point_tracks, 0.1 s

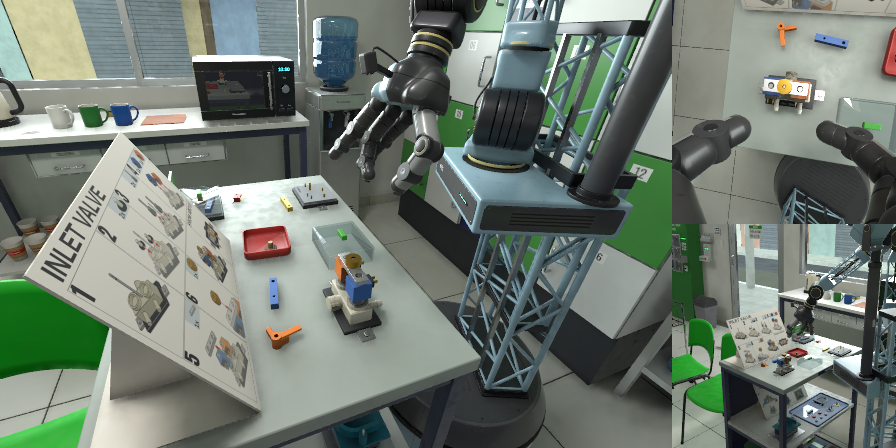R 73 -70 512, -32 93 19, -42 -32 85, 60, tips 0 -42 167, 30 125 157, 0 40 169, -30 125 157. Camera 427, 2 -86 -50
0: (410.5, 99.9, 0.489)
1: (397.1, 183.1, 0.478)
2: (368.9, 172.5, 0.546)
3: (0.000, -0.042, 0.167)
4: (0.030, 0.125, 0.157)
5: (0.000, 0.040, 0.169)
6: (-0.030, 0.125, 0.157)

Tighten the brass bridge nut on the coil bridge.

done
